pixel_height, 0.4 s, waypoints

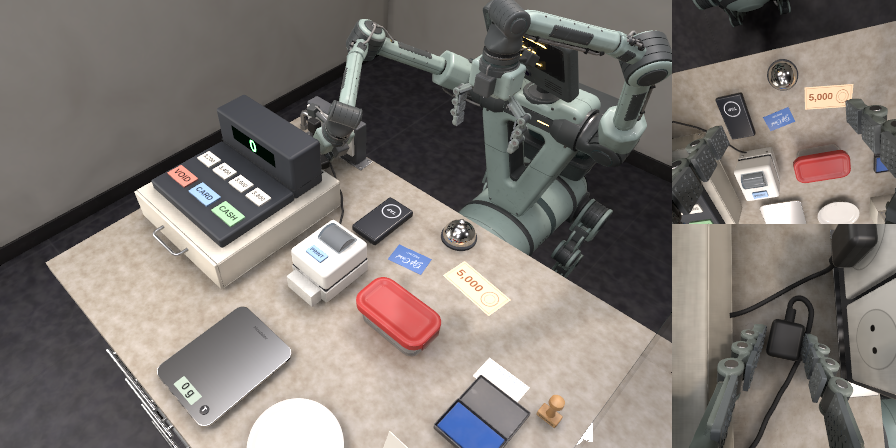R -64 919 1112, -26 86 43, 86 0 52, 40. L 273 671 871, 0 100 0, 70 0 -71, 116. Camera 968, -2 72 69, 100 3 0

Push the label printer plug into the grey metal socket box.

R321159047500500500500 L483135297
